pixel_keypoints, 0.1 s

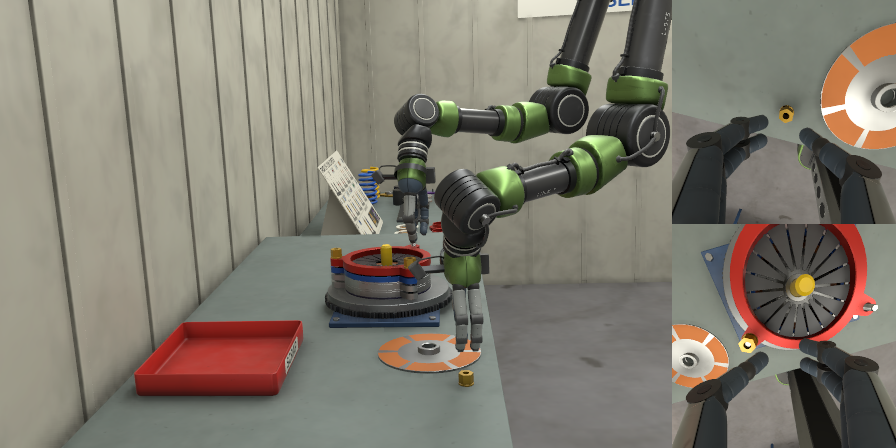R 163 15 1592, 8 96 28, 29 -29 91, 33, tips 0 -26 145, 12 25 147, -12 25 147. L 206 180 1240, 6 99 11, 0 -11 99, 34, tips 0 26 145, 12 -25 146, -12 -25 146. Base. Camera 519, -6 -98 -20

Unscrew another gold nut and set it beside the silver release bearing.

R570444476571538473572524479t500500500i500500500m500500500 L624557500624662498630674502t500500500i500500500m500500500
